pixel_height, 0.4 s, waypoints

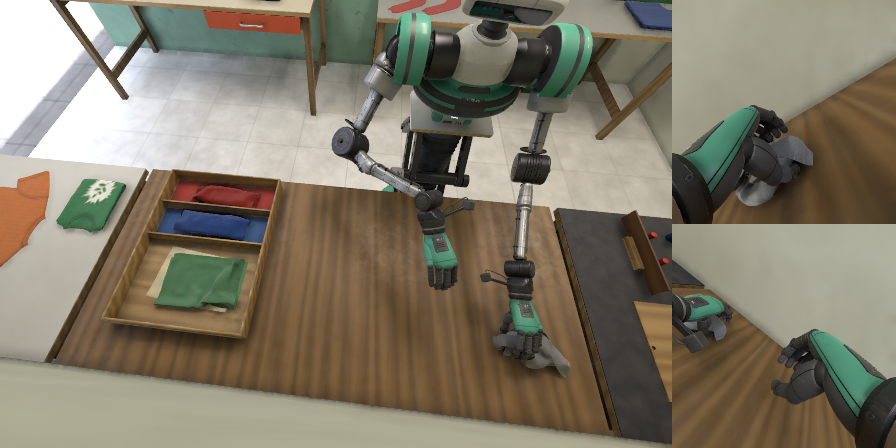R 301 795 265, 14 93 -35, 11 -37 -92, 28, tips 15 25 124, 21 68 125, 4 68 125, -13 69 121, -27 71 109. L 509 929 108, -9 82 -56, 1 57 82, 54, tips 15 -13 124, 21 -81 125, 4 -81 125, -12 -81 122, -28 -83 110. Base. Camera 962, 1 88 48, 100 -1 0

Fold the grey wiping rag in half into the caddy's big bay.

R442276166500500500499t500500500i500500500m500500500r500500500l500499500 L508347034493495500500t500500500i500500500m500499500r500500500l500500500 B500500500
